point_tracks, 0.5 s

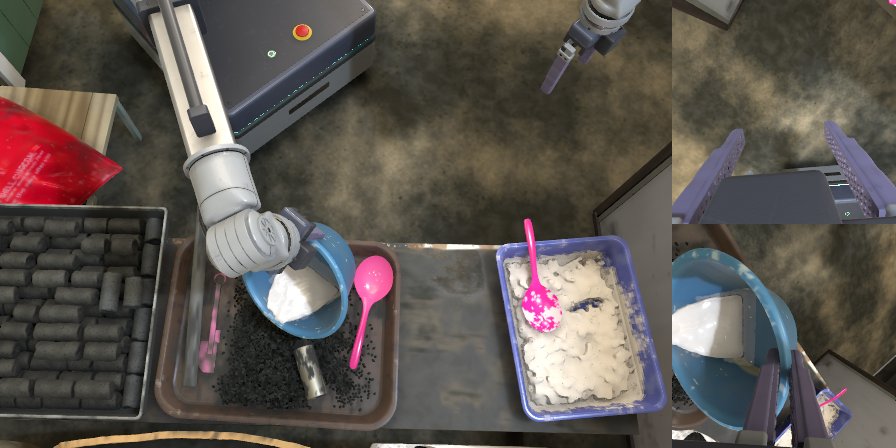R -34 23 885, 29 1 96, 59 -79 -17, 9. L 386 -256 1007, 0 33 94, -77 61 -21, 80. Camera 1063, 0 -33 -94
0: (281.2, 240.1, 0.770)
1: (306.3, 246.0, 0.887)
2: (317.6, 230.6, 0.882)
10: (594.8, 23.9, 0.894)
11: (545.0, 86.8, 0.996)
12: (585.9, 53.8, 1.018)

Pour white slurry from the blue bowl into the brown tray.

0: (263.5, 256.6, 0.755)
1: (298.9, 250.0, 0.869)
2: (306.4, 239.2, 0.864)
10: (594.7, 23.8, 0.894)
11: (545.0, 86.8, 0.996)
12: (585.8, 53.8, 1.017)
